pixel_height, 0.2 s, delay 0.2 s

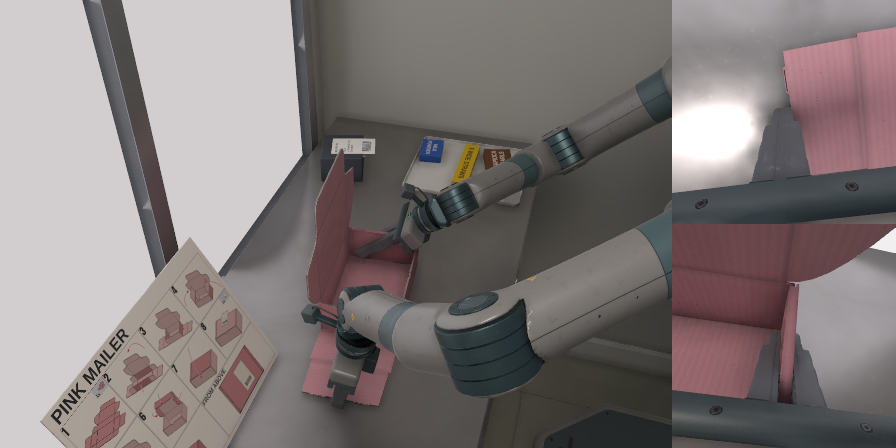R 22 1026 1226, -76 62 19, 25 0 97, 9. L -34 1035 813, -19 98 9, 25 -4 97, 0. Base. Camera 1051, -2 61 79, 100 4 0

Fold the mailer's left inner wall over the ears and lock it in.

R362250020501500504491 L339388036528500493500 B500500500
